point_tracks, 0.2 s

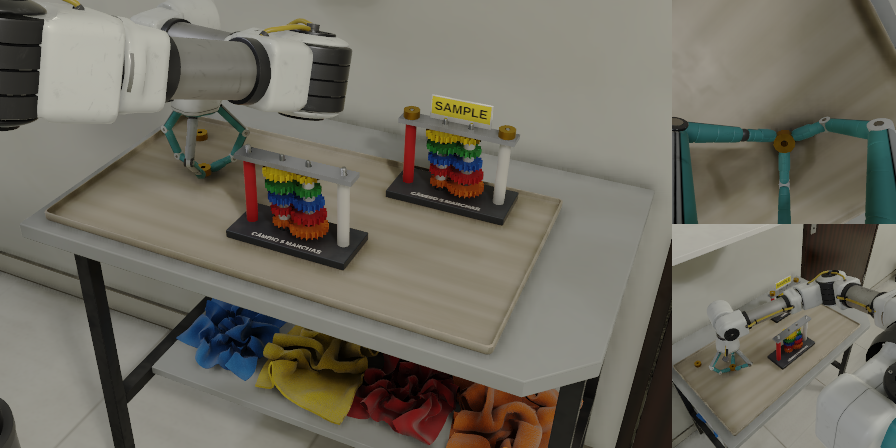R -227 -70 1453, 0 83 56, 8 -55 83, 22, tips 0 -17 166, 16 8 167, -14 9 167. Base. Camera 739, 0 -83 -55
0: (198.0, 120.1, 1.386)
1: (201.5, 188.7, 1.435)
2: (206.6, 176.3, 1.470)
3: (0.000, -0.017, 0.166)
4: (0.016, 0.008, 0.167)
5: (-0.014, 0.009, 0.167)
base: (0.000, 0.000, 0.000)

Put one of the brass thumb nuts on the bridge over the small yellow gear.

0: (201.0, 98.8, 1.355)
1: (206.1, 167.5, 1.410)
2: (207.8, 159.6, 1.433)
3: (0.000, -0.012, 0.164)
4: (0.008, 0.004, 0.163)
5: (-0.008, 0.005, 0.163)
